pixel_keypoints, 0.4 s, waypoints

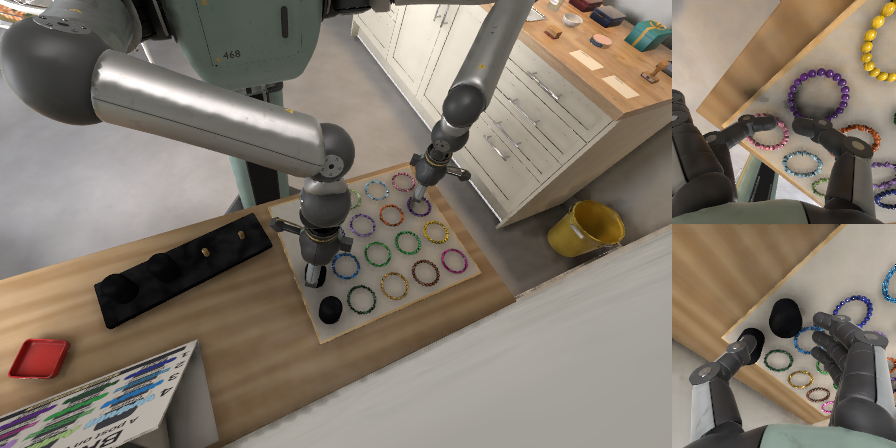R -39 84 649, -10 50 86, 21 -83 51, 66, tips 0 -42 145, 23 41 146, 0 41 147, -23 41 147. L 234 -97 866, -4 40 92, -39 84 -38, 16, tips 0 18 129, 23 -103 129, 0 -16 130, -23 -103 129. Base. Camera 713, 9 -50 -86

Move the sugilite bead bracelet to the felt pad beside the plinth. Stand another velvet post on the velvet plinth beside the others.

R482533577474596565484541565t500501500i500499500m500500500r500499500 L597424523582464522585453518t500500500i500499500m500500501r500499500 B500500500
